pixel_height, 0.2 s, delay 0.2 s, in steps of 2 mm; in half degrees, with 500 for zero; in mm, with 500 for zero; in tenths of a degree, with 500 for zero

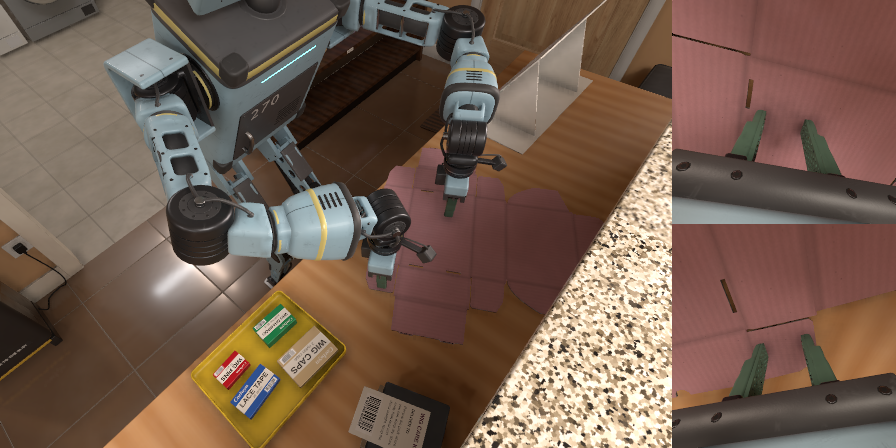R 51 775 434, 1 100 0, -24 0 -97, 40. L 223 775 619, 0 100 -2, -24 -2 -97, 42. Base. Camera 1590, -6 80 59, 100 7 0

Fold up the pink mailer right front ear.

R375267403500512501500 L450204406501512500500 B500500500
